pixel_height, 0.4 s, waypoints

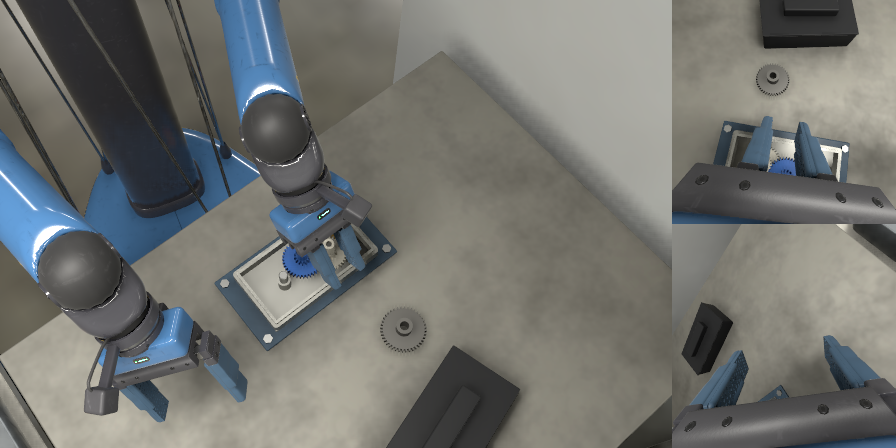R -158 857 165, 39 84 -38, -92 36 -15, 94. L 8 892 334, 33 85 -41, -77 -1 -64, 30. Base. Camera 981, 0 91 41, 100 0 0

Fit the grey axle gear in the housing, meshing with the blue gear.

R197396123 L402313060500488499500 B500500500
